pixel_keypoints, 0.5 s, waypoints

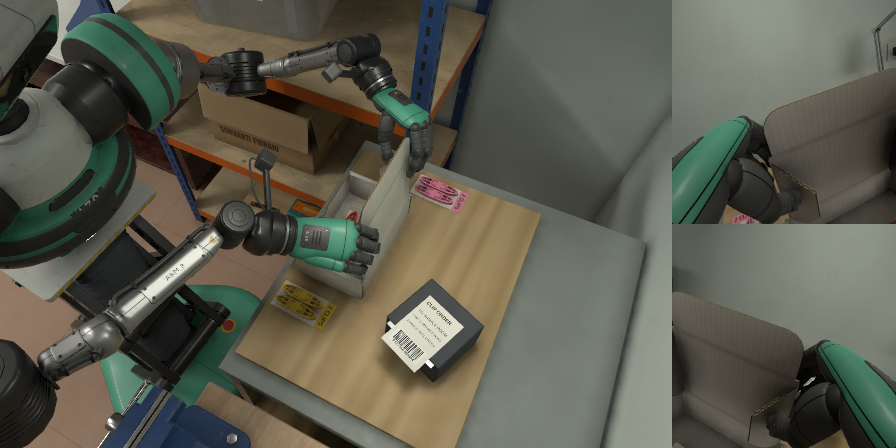R 41 27 833, 48 16 86, 87 7 -49, 24, tips 13 21 124, 21 64 125, 4 58 126, -12 55 122, -28 61 110. L 118 -100 911, 3 92 39, -78 -22 59, 24, tips 13 -22 124, 21 -66 126, 4 -58 126, -13 -54 122, -28 -59 109. Base. Camera 888, -3 -55 -83

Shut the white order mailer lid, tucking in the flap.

R474500520507517509517519524t503524495i499487496m500492496l500496500 L557312526549412506558415522t503476494i500516495m501507495r500497499l500500500 B500500500
